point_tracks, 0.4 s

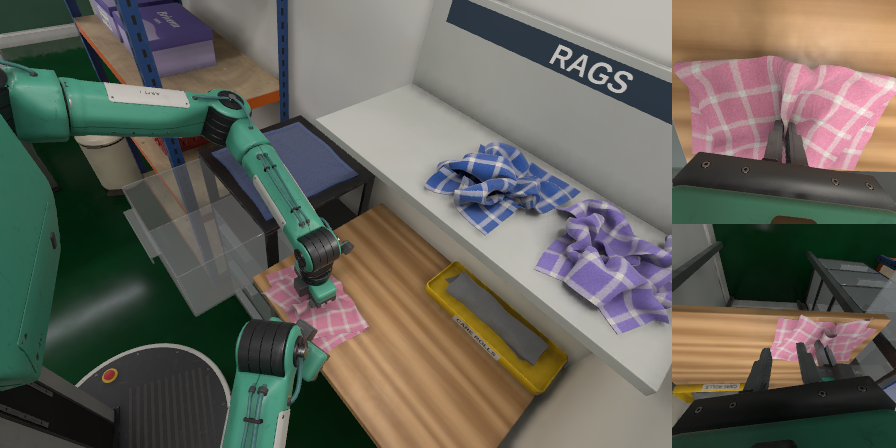R -55 237 661, 16 33 93, -81 -48 32, 34. L -56 185 840, -9 65 76, 52 68 -52, 6. Base. Camera 1575, 9 -65 -76
0: (288.0, 347.1, 0.550)
1: (317.5, 355.7, 0.653)
2: (295.3, 338.9, 0.670)
10: (314.3, 272.8, 0.749)
11: (314.6, 303.7, 0.833)
12: (309.5, 295.3, 0.846)
base: (0.000, 0.000, 0.000)

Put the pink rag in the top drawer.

0: (288.2, 347.0, 0.550)
1: (317.6, 355.7, 0.653)
2: (295.4, 338.9, 0.670)
10: (314.6, 267.8, 0.734)
11: (314.1, 298.8, 0.819)
12: (310.0, 292.1, 0.830)
